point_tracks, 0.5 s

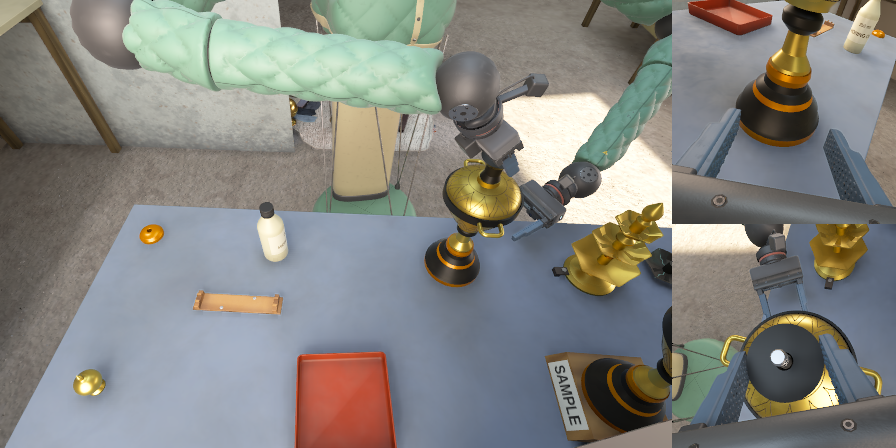R 292 -120 658, 56 31 76, 38 72 -58, 60. L 410 -1 892, -86 50 0, -42 -71 56, 73. Base. Camera 792, 0 -62 -78
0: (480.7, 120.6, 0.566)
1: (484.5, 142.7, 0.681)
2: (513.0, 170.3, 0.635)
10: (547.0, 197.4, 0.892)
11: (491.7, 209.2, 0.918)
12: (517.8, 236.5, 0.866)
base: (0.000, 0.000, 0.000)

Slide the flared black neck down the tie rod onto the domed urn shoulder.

0: (480.9, 121.0, 0.566)
1: (481.7, 140.3, 0.686)
2: (516.2, 173.9, 0.630)
10: (547.1, 197.6, 0.892)
11: (491.7, 209.3, 0.918)
12: (517.8, 236.7, 0.866)
